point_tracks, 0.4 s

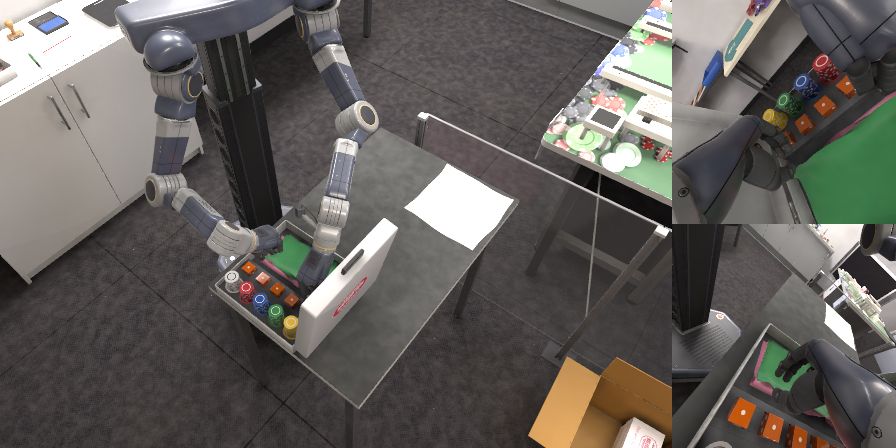R -196 81 1445, 2 60 80, 65 -61 44, 15, tips 15 32 125, 24 61 126, 6 62 126, -10 41 66, -22 39 59. L -52 166 1374, 18 61 77, 64 -67 38, 15, tips 15 -32 124, 24 -62 125, 6 -62 125, -10 -40 66, -21 -39 60. Base. Camera 1284, -2 -60 -80
0: (259.1, 226.3, 1.349)
1: (260.6, 255.8, 1.437)
2: (269.4, 247.9, 1.453)
3: (0.015, 0.032, 0.125)
4: (0.024, 0.061, 0.126)
5: (0.006, 0.062, 0.126)
6: (-0.010, 0.041, 0.066)
7: (-0.022, 0.039, 0.059)
10: (305.1, 260.5, 1.281)
11: (319.7, 280.8, 1.380)
12: (311.1, 290.2, 1.367)
13: (0.015, -0.032, 0.124)
14: (0.024, -0.062, 0.125)
15: (0.006, -0.062, 0.125)
16: (-0.010, -0.040, 0.066)
17: (-0.021, -0.039, 0.060)
base: (0.000, 0.000, 0.000)

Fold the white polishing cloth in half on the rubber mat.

0: (270.5, 205.5, 1.360)
1: (270.5, 236.7, 1.447)
2: (280.6, 227.7, 1.465)
3: (0.015, 0.028, 0.125)
4: (0.024, 0.065, 0.126)
5: (0.006, 0.065, 0.126)
10: (316.6, 238.4, 1.295)
11: (330.6, 259.3, 1.396)
12: (320.6, 270.2, 1.380)
13: (0.015, -0.028, 0.124)
14: (0.024, -0.066, 0.125)
15: (0.006, -0.067, 0.125)
17: (-0.021, -0.040, 0.059)
